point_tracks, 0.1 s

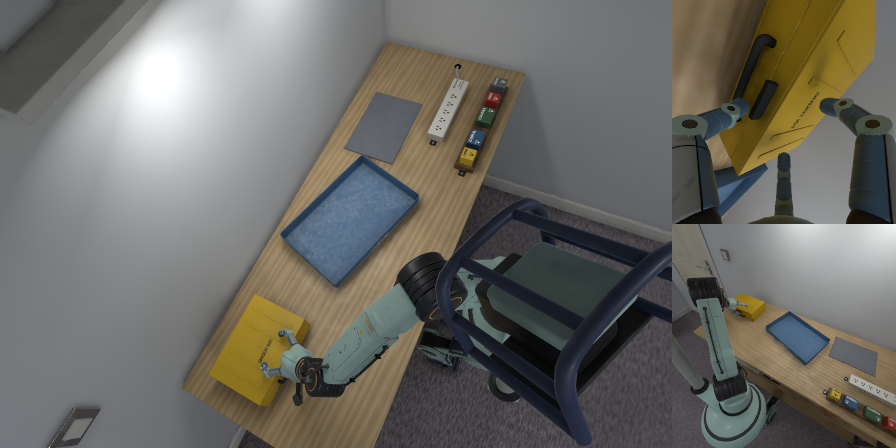R -154 366 1099, -52 5 85, -73 -55 -41, 90, tips 0 -52 146, 46 27 147, -46 27 147. Base. Camera 2085, -14 -42 -90
0: (299.0, 364.0, 0.996)
1: (295.2, 360.8, 1.121)
2: (264.8, 344.6, 1.076)
3: (0.000, -0.052, 0.146)
4: (0.046, 0.027, 0.147)
5: (-0.046, 0.027, 0.147)
base: (0.000, 0.000, 0.000)

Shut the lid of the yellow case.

0: (304.6, 367.3, 0.977)
1: (300.3, 363.8, 1.102)
2: (269.4, 347.4, 1.057)
3: (0.000, -0.052, 0.147)
5: (-0.046, 0.026, 0.147)
